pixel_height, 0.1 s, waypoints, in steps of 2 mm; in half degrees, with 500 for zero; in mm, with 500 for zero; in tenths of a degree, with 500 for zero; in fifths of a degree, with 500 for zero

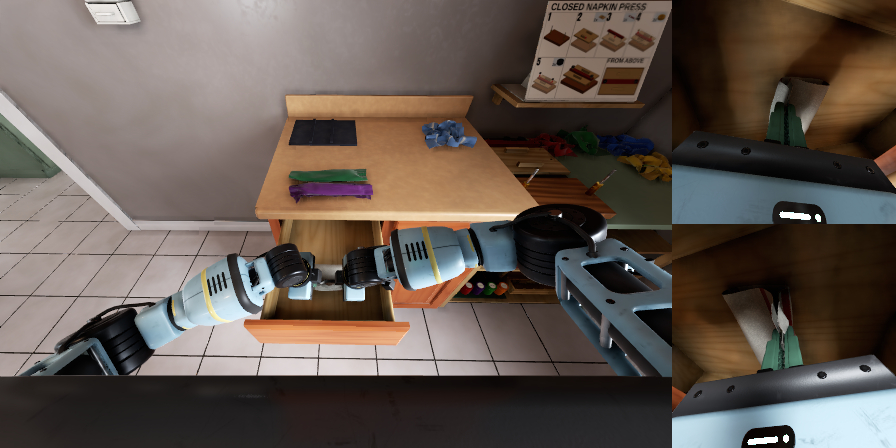R 30 614 304, -14 95 29, 0 30 -95, 4. L -68 597 302, 16 94 30, 4 -31 95, 3. Base. Head 0 49. Camera 1375, 0 75 66, 100 0 0

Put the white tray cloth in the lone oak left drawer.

R345285375510500499502 L312283383511499500497 B500499500 E501500
